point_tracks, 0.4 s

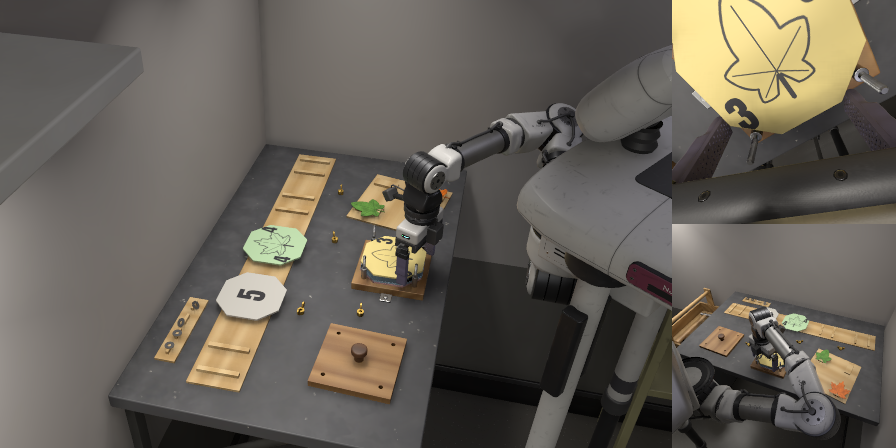R 166 82 1463, -1 80 60, 57 -49 66, 107. Base. Camera 987, 1 -80 -60
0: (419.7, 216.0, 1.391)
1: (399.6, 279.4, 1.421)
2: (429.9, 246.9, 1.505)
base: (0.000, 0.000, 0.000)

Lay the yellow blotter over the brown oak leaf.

0: (419.7, 219.3, 1.395)
1: (399.2, 282.9, 1.425)
2: (430.2, 249.5, 1.510)
